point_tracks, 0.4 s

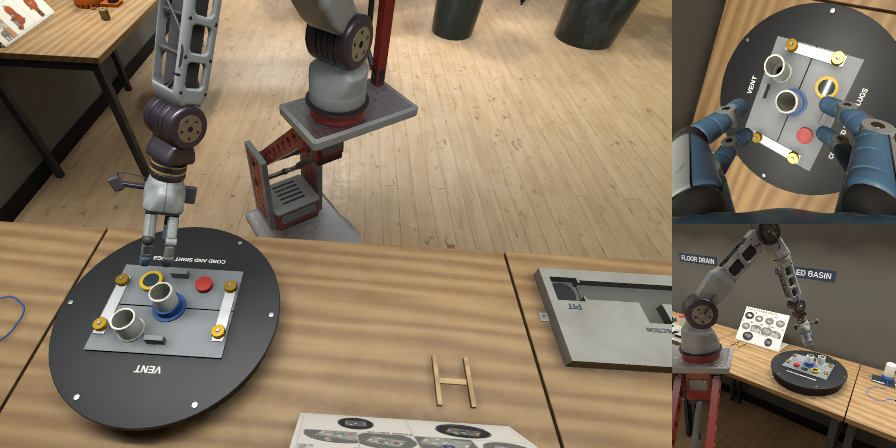R -349 44 737, -31 87 39, -36 -49 80, 74, tips 18 -45 146, 18 45 146, -18 45 146, -18 -45 146. Base. Camera 836, 3 -66 -75
0: (164.2, 189.9, 0.690)
1: (155.3, 259.1, 0.699)
2: (156.3, 233.1, 0.774)
3: (0.018, -0.045, 0.146)
4: (0.018, 0.045, 0.146)
5: (-0.018, 0.045, 0.146)
6: (-0.018, -0.045, 0.146)
base: (0.000, 0.000, 0.000)

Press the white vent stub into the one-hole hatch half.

0: (200.1, 168.5, 0.733)
1: (182.9, 233.4, 0.719)
2: (179.5, 215.5, 0.798)
5: (-0.018, 0.046, 0.146)
6: (-0.018, -0.046, 0.146)
